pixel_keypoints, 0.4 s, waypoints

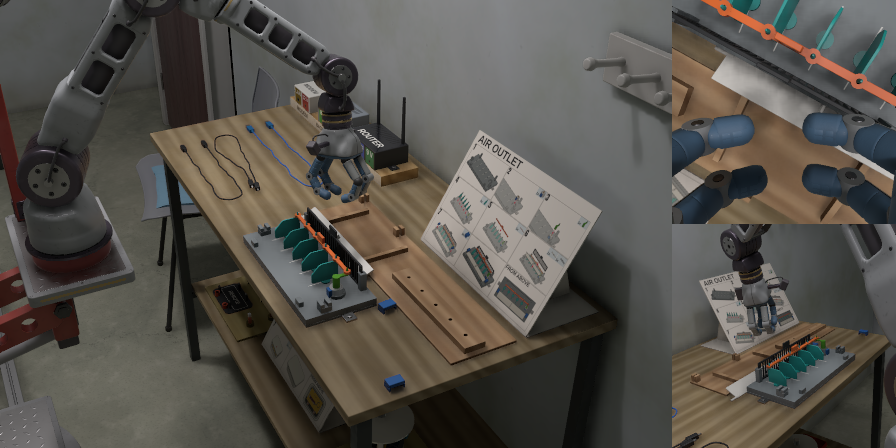R 9 -51 1710, 4 95 31, -81 -15 57, 28, tips 18 -25 131, 18 19 131, -18 19 131, -18 -19 131. Base. Camera 980, -1 -85 -52

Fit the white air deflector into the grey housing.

R501389504511475513498466514t500504499i500496499m500496499r500504499 B500500500
